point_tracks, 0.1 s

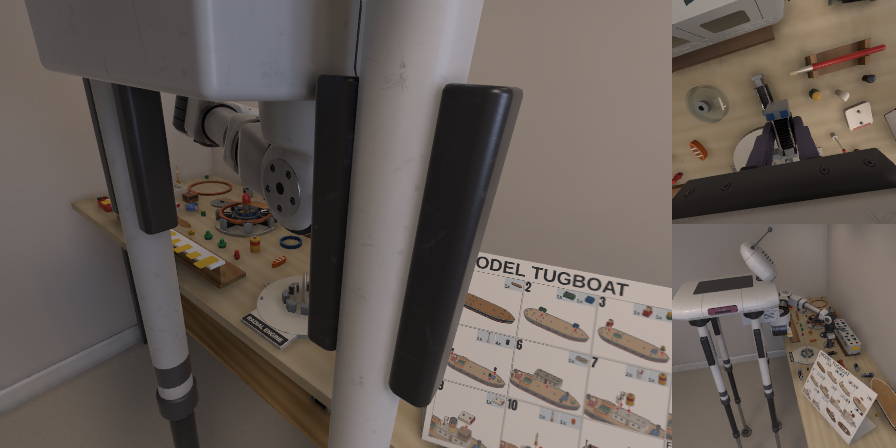R 74 68 802, -7 91 42, 77 32 -55, 27. Base. Camera 501, 8 -91 -41
0: (370.6, 205.4, 0.752)
1: (357.2, 247.1, 0.815)
2: (372.8, 253.9, 0.789)
base: (0.000, 0.000, 0.000)

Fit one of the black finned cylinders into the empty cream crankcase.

0: (347.1, 206.2, 0.740)
1: (336.1, 249.1, 0.800)
2: (348.6, 254.7, 0.780)
